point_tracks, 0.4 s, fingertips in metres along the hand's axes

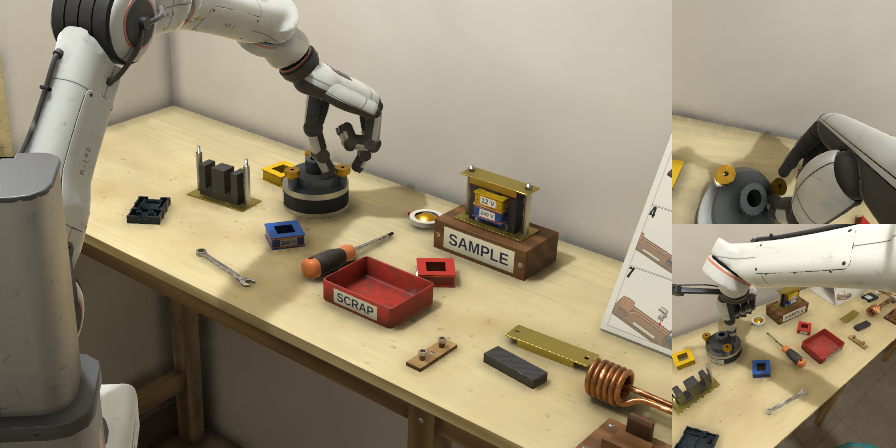R 11 -101 1857, -1 90 44, 95 -14 30, 15, tips 21 41 176, 22 93 178, 9 62 106, -14 57 94, -30 55 85. Base. Camera 799, 1 -90 -43
0: (342.6, 93.8, 1.804)
1: (331.9, 163.6, 1.852)
2: (351.8, 161.0, 1.863)
3 thumb: (0.021, 0.041, 0.176)
4 index: (0.022, 0.093, 0.178)
5 middle: (0.009, 0.062, 0.106)
6 ring: (-0.014, 0.057, 0.094)
7 little: (-0.030, 0.055, 0.085)
base: (0.000, 0.000, 0.000)

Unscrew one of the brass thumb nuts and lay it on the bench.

0: (341.9, 93.0, 1.804)
1: (333.4, 162.7, 1.853)
2: (349.1, 160.5, 1.861)
3 thumb: (0.021, 0.047, 0.176)
4 index: (0.022, 0.087, 0.178)
7 little: (-0.030, 0.056, 0.085)
